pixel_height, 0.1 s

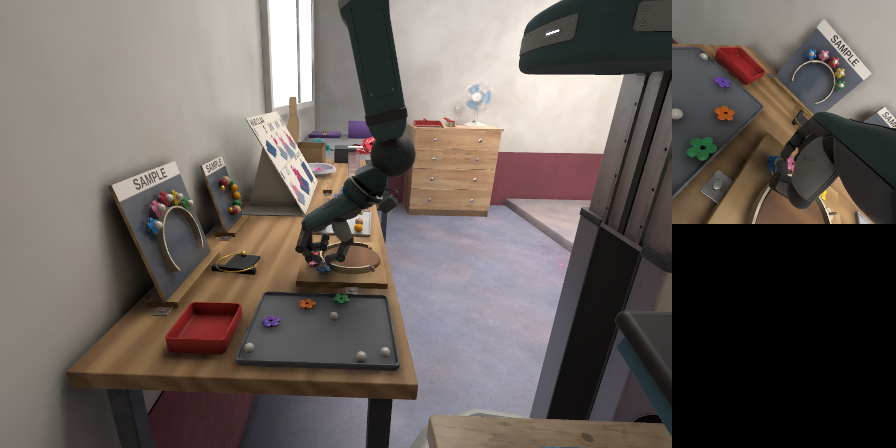R -22 300 611, -3 100 0, -100 -3 6, 0, tips 18 35 106, 19 55 107, 6 43 68. Base. Camera 327, 0 34 94, 100 -1 0

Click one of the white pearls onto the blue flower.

R321264026500500500500t500501500i500500500m500500500 B500500500
